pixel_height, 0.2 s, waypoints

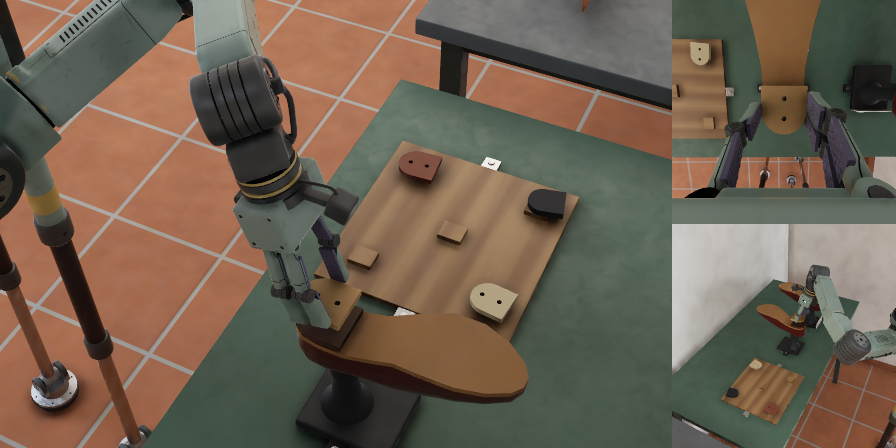R -48 873 692, 27 95 -14, -46 0 -89, 52. Camera 1091, -3 74 67, 100 4 0

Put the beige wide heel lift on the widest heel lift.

R322294207500500500491
